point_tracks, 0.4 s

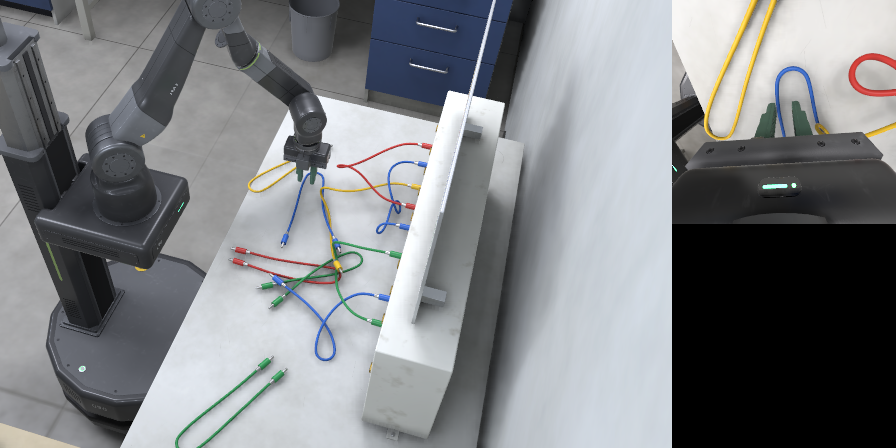R -77 -121 1880, -5 61 79, 97 22 -11, 22. Base. Camera 2190, 6 -65 -76
0: (306.4, 144.5, 1.785)
1: (297.8, 174.8, 1.883)
2: (313.4, 178.3, 1.878)
base: (0.000, 0.000, 0.000)

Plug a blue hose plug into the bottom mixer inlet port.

0: (307.0, 137.6, 1.767)
1: (297.6, 168.4, 1.865)
2: (314.5, 172.2, 1.860)
